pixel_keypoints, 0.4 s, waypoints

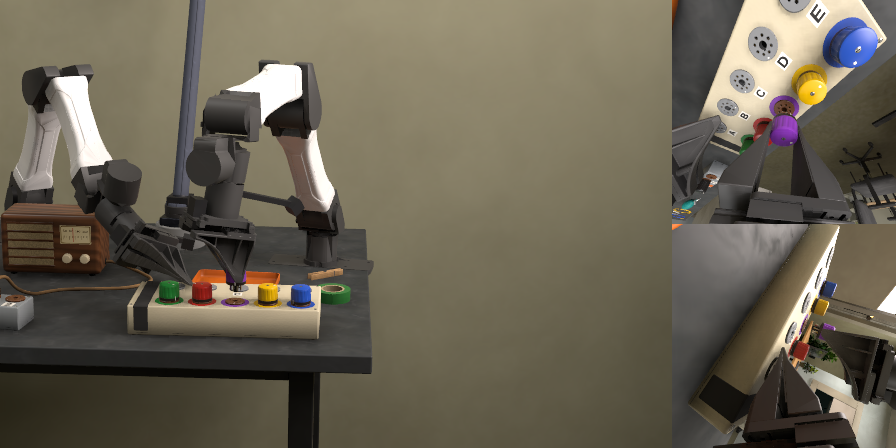R -245 94 1845, 62 58 -53, 59 -79 -17, 0. L -157 77 1759, -19 97 17, 43 24 -87, 30. Camera 618, 2 -97 -25

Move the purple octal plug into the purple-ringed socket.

R313520500 L413464500404580501394569499
